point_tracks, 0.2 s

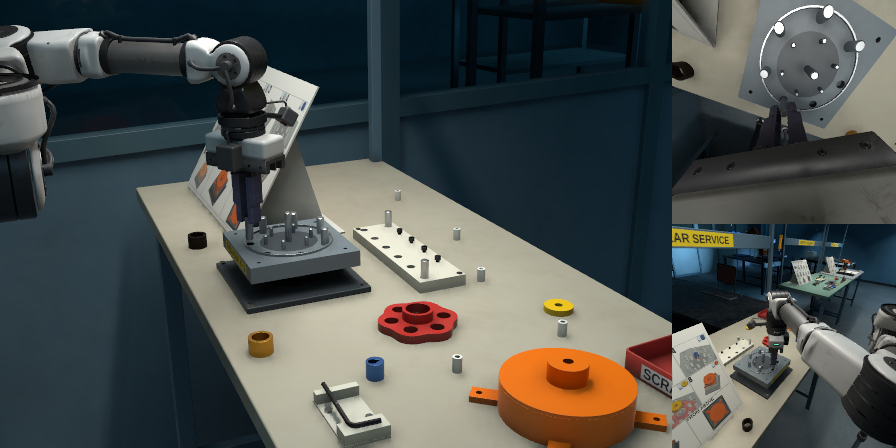R -130 -15 1203, 3 94 34, 84 16 -52, 11. Base. Camera 490, -3 -94 -33
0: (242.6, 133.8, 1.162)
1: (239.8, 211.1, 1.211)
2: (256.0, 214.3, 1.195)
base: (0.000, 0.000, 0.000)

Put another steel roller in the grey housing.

0: (241.6, 134.8, 1.166)
1: (240.8, 212.5, 1.211)
2: (254.8, 215.0, 1.197)
